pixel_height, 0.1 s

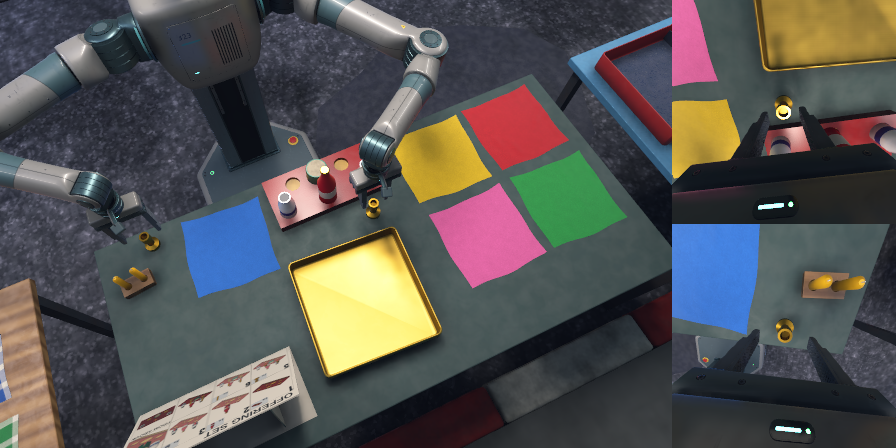R -608 1175 496, 0 100 0, -92 0 -40, 90. L 56 1174 588, 0 100 0, -91 0 -41, 56. Base. Camera 1274, -4 92 40, 100 4 0

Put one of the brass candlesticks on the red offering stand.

R140232096500500500494 L373198097 B500500500
